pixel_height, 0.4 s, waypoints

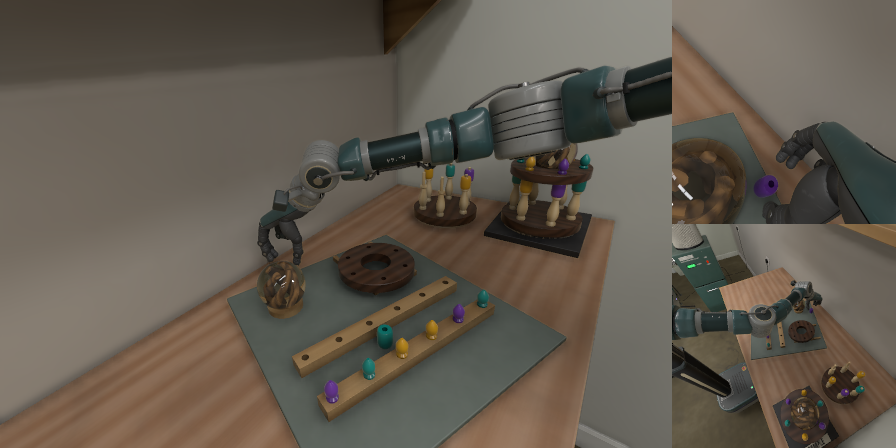R -141 352 582, -1 100 -1, -89 0 45, 46, tips 14 17 125, 23 77 126, 6 78 125, -10 41 66, -22 40 59. Base. Camera 421, -4 44 90, 100 9 0

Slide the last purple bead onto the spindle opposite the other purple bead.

R283259058500500500490t501505500i500494500m500495500r500500499l500500500 B500500500
